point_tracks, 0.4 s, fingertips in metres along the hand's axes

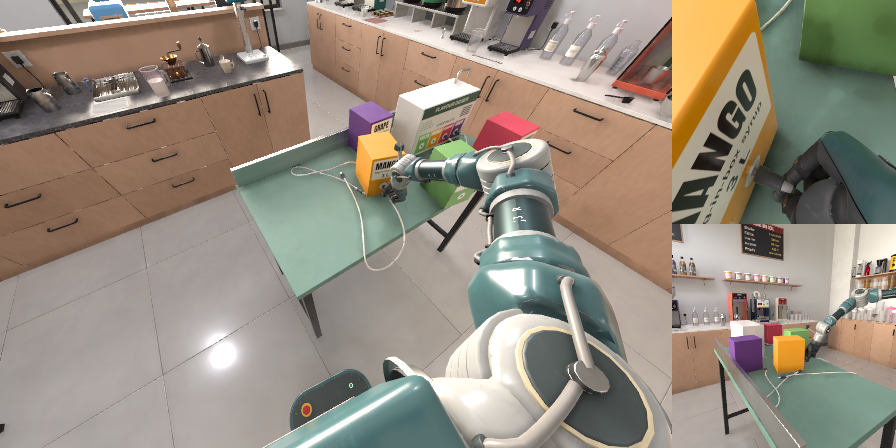R 188 -121 895, -56 24 79, 83 11 55, 0, tips 9 53 119, 17 53 123, 6 45 63, -10 43 56, -22 42 51. Base. Camera 685, 0 -61 -80
0: (406.4, 181.1, 0.800)
1: (380.2, 192.2, 0.890)
2: (383.8, 193.1, 0.901)
3 thumb: (0.009, 0.053, 0.119)
4 index: (0.017, 0.053, 0.123)
5 middle: (0.006, 0.045, 0.063)
6 ring: (-0.010, 0.043, 0.056)
7 little: (-0.022, 0.042, 0.051)
base: (0.000, 0.000, 0.000)

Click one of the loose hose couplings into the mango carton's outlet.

0: (405.2, 179.3, 0.800)
1: (379.0, 190.5, 0.889)
2: (382.6, 191.4, 0.900)
3 thumb: (0.019, 0.075, 0.105)
4 index: (0.023, 0.023, 0.105)
6 ring: (-0.010, 0.042, 0.056)
7 little: (-0.021, 0.041, 0.052)
